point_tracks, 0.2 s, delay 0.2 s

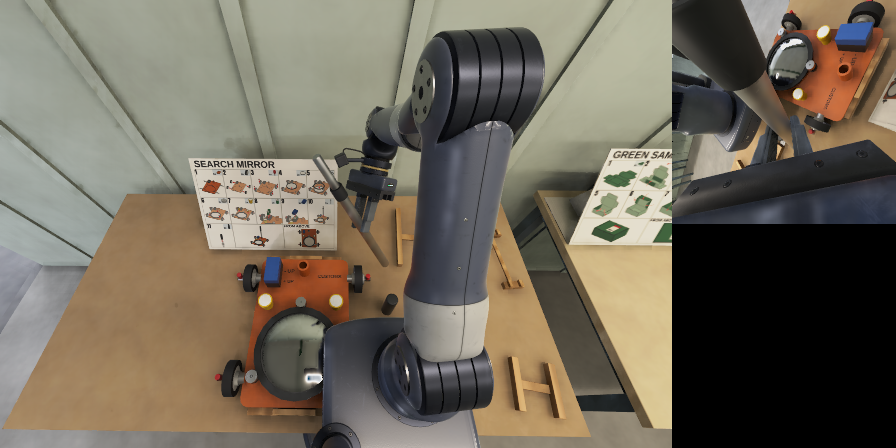R 58 2 655, -21 95 24, -61 -32 73, 21. Base. Head 0 57. Camera 828, 0 -54 -84
0: (372.3, 173.0, 0.626)
1: (365.9, 226.9, 0.640)
2: (354.2, 221.3, 0.669)
base: (0.000, 0.000, 0.000)
head: (-0.001, 0.996)

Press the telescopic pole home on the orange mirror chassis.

0: (322.4, 165.3, 0.598)
1: (317.1, 221.4, 0.612)
2: (305.7, 218.2, 0.622)
